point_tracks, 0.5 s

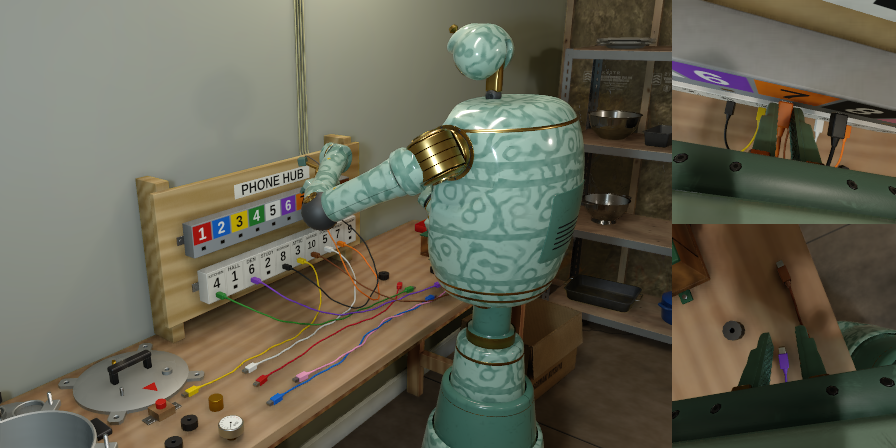R 365 81 1944, 38 74 55, 64 22 -73, 26. L -83 -38 1847, -40 70 59, 64 -25 72, 14. Base. Camera 818, -2 -95 -32
0: (440.8, 220.2, 1.878)
1: (445.9, 247.0, 1.961)
2: (457.5, 250.7, 1.927)
10: (322.7, 180.3, 1.776)
11: (310.9, 208.8, 1.859)
12: (303.1, 211.5, 1.835)
base: (0.000, 0.000, 0.000)

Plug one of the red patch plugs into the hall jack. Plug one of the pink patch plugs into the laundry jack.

0: (441.1, 231.7, 1.860)
1: (445.1, 257.7, 1.946)
2: (457.3, 261.4, 1.914)
10: (324.8, 177.2, 1.765)
11: (314.1, 205.6, 1.853)
12: (303.6, 209.2, 1.819)
base: (-0.001, 0.000, 0.001)
